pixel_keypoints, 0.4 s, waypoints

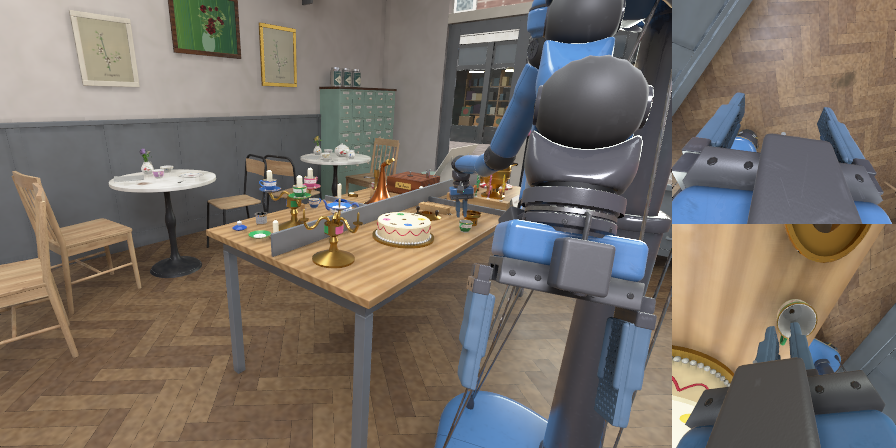R 556 -44 1680, 11 95 30, 98 -5 -18, 18. L 158 126 296, -19 98 -2, -96 -18 19, 94. Base. Camera 555, 1 -95 -31

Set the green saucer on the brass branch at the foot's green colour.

R622457508618496508627495507 L726515500 B500500500
